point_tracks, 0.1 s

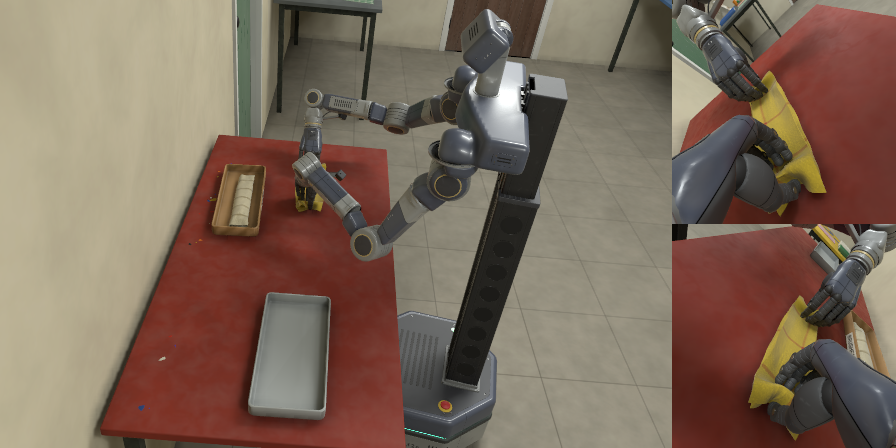R -78 -201 2129, -9 81 58, -1 58 -82, 22, tips 15 26 125, 21 63 125, 4 64 126, -12 63 122, -28 63 109. L -83 -73 1958, -8 78 62, -2 62 -79, 25, tips 15 -24 124, 21 -64 125, 4 -65 125, -13 -64 122, -27 -67 109. Base. Camera 1135, 8 -80 -60
0: (315.4, 136.4, 2.060)
1: (313.4, 163.6, 2.147)
2: (312.9, 169.6, 2.112)
3: (0.015, 0.026, 0.125)
4: (0.021, 0.063, 0.125)
5: (0.004, 0.064, 0.126)
6: (-0.012, 0.063, 0.122)
7: (-0.028, 0.063, 0.109)
10: (311.8, 170.0, 1.884)
11: (309.3, 204.8, 1.940)
12: (310.1, 196.7, 1.976)
13: (0.015, -0.024, 0.124)
14: (0.021, -0.064, 0.125)
15: (0.004, -0.065, 0.125)
16: (-0.013, -0.064, 0.122)
17: (-0.027, -0.067, 0.109)
base: (0.000, 0.000, 0.000)

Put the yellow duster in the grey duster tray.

0: (315.3, 137.4, 2.059)
1: (313.4, 165.3, 2.142)
2: (312.9, 169.9, 2.116)
3: (0.015, 0.032, 0.125)
4: (0.021, 0.058, 0.125)
5: (0.004, 0.059, 0.125)
6: (-0.012, 0.058, 0.122)
7: (-0.028, 0.058, 0.109)
10: (311.9, 170.2, 1.888)
11: (309.5, 204.2, 1.947)
12: (310.1, 197.8, 1.976)
13: (0.015, -0.029, 0.124)
14: (0.021, -0.059, 0.125)
15: (0.004, -0.060, 0.125)
16: (-0.013, -0.059, 0.122)
17: (-0.027, -0.062, 0.109)
